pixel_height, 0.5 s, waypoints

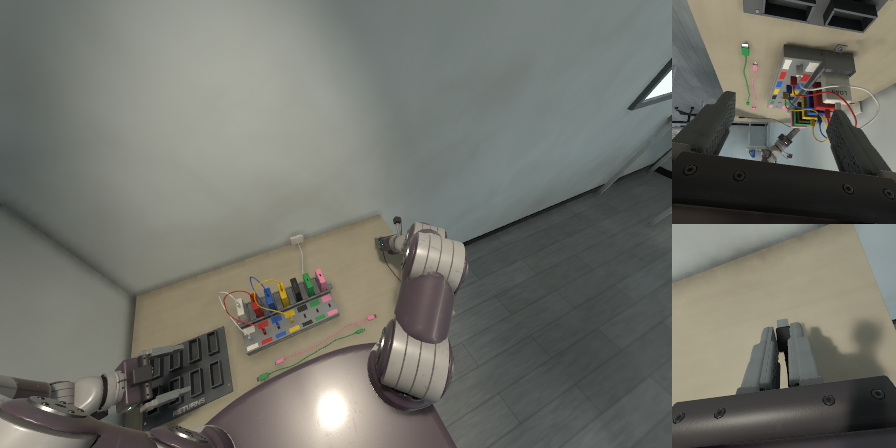R 188 851 652, -35 69 63, 92 13 36, 15. L -398 721 138, 55 73 40, -46 -13 88, 94. Base. Camera 914, 0 75 66, 100 0 0

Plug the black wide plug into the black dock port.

R384240173447521565485 L179369193500500500500 B500500500
